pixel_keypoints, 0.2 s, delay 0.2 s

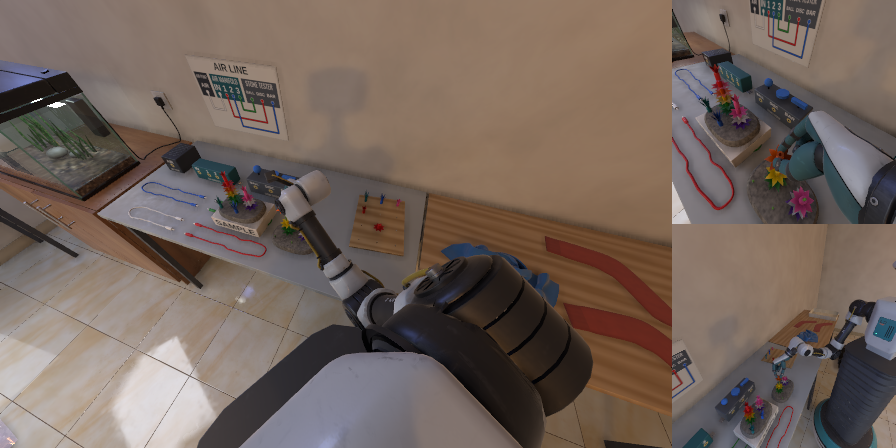R -175 -64 744, -50 57 65, -8 -78 62, 2, tips 15 34 125, 16 57 126, 7 44 72, -10 41 64, -21 39 58. Base. Head -40 51. Camera 705, 0 -63 -78

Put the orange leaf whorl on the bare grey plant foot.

R462443534449480534448477526t500503499i500497499m500500500r500500499l500500501 B500500500
